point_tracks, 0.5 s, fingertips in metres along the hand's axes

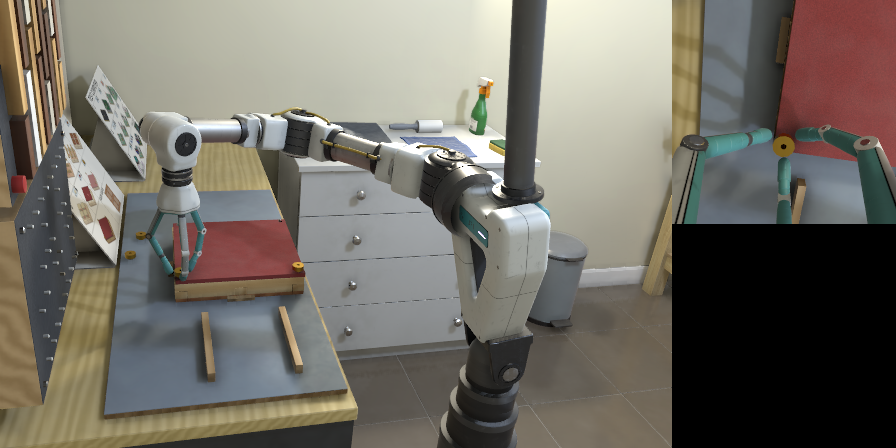R -329 98 1376, -7 90 43, 99 12 -9, 33, tips 0 -23 200, 20 11 200, -20 12 199. Base. Camera 784, 7 -90 -43
0: (177.8, 218.2, 1.325)
1: (167.6, 267.8, 1.378)
2: (191.9, 270.9, 1.374)
3 thumb: (0.000, -0.023, 0.200)
4 index: (0.020, 0.011, 0.200)
5 middle: (-0.020, 0.012, 0.199)
base: (0.000, 0.000, 0.000)

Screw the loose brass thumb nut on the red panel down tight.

0: (177.5, 218.5, 1.324)
1: (172.0, 275.1, 1.353)
2: (186.8, 264.3, 1.398)
